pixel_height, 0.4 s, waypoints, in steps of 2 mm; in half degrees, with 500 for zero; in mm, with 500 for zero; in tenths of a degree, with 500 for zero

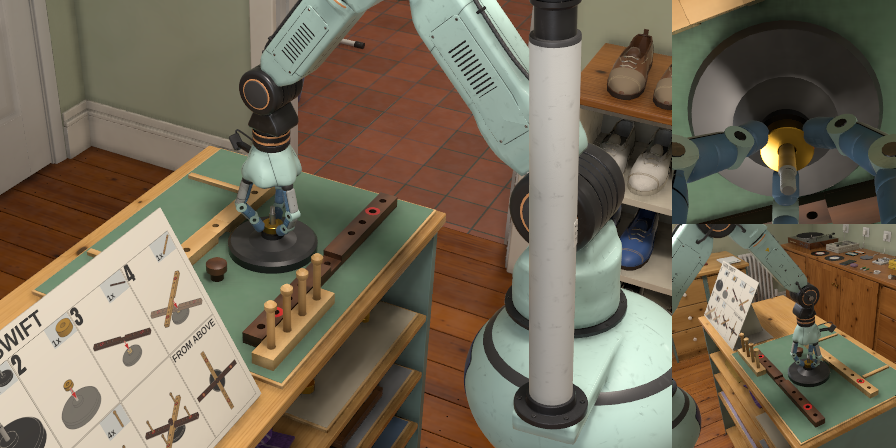R -90 952 1486, -1 100 3, 97 0 23, 26, tips 0 -19 146, 20 11 147, -18 12 146. Base. Camera 1863, 1 54 84, 100 -2 0

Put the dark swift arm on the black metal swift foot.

R271223454500500500487t500499500i500499500m501500500 B500500500
